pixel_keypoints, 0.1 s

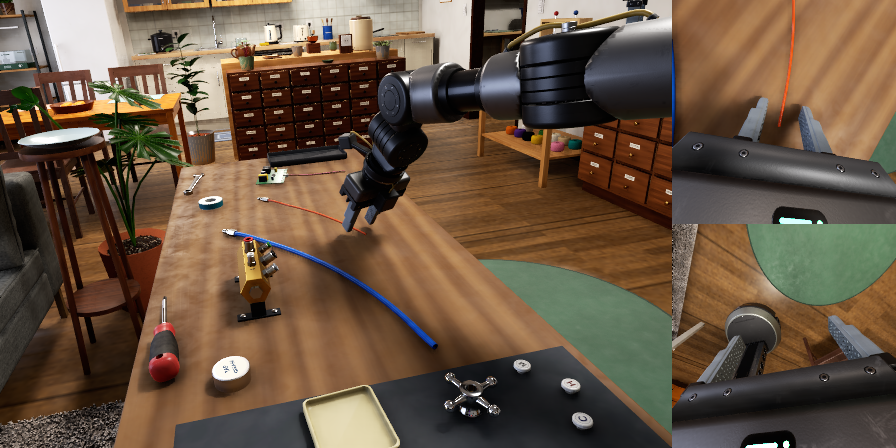R 609 -381 1029, 6 92 38, 54 -35 77, 110. L 44 -7 935, -25 62 74, 82 -27 50, 42. Camera 379, -6 -92 -38

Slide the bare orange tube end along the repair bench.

R803134499 L542429504534489503508502503
